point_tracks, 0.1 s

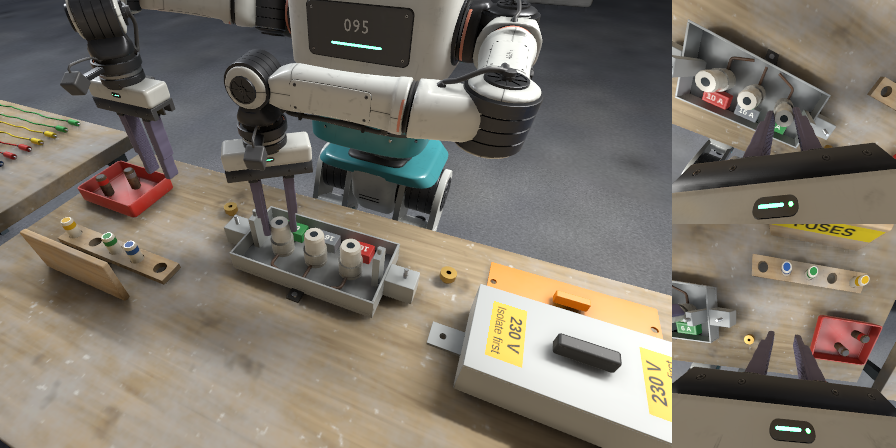R -329 -105 700, 2 73 68, -91 -26 32, 36. L -100 2 660, 2 73 68, -98 14 -12, 35. Base. Camera 521, -2 -73 -68
0: (134.9, 106.7, 0.618)
1: (171.3, 170.3, 0.691)
2: (148.5, 163.8, 0.709)
10: (269.0, 167.6, 0.578)
11: (263.2, 226.1, 0.656)
12: (294.1, 221.7, 0.663)
base: (0.000, 0.000, 0.000)

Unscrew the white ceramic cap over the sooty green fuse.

0: (134.8, 106.7, 0.619)
1: (171.3, 170.3, 0.691)
2: (148.4, 163.8, 0.709)
10: (268.5, 167.5, 0.578)
11: (273.4, 226.3, 0.656)
12: (283.1, 221.3, 0.665)
